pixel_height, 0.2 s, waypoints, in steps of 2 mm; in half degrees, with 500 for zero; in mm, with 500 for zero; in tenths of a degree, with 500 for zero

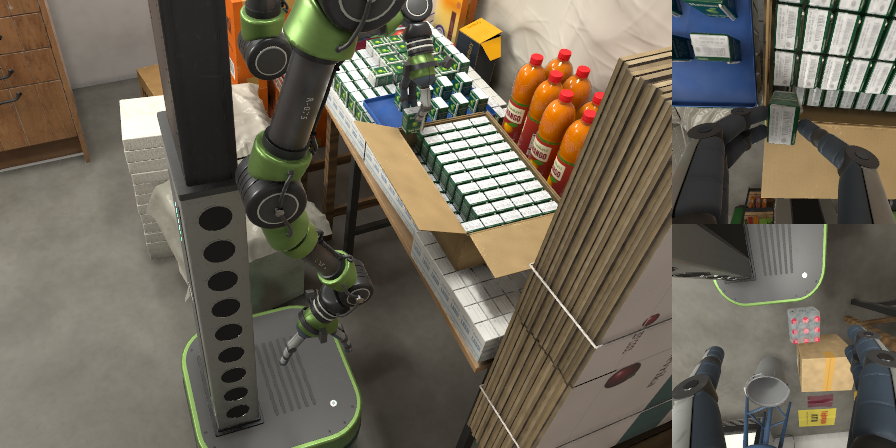R 20 1276 818, 0 100 0, 95 0 33, 126, tips 0 -75 146, 12 74 147, -12 74 147. L 235 944 1282, 2 100 -4, 34 -4 -94, 29, tips 0 23 145, 12 -23 146, -12 -23 146. Base. Camera 1976, 4 72 69, 100 -5 0

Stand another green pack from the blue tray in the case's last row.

R315351350i500500500m500500500 L413112513507500504486t500492498i500506498m500506498 B500500500
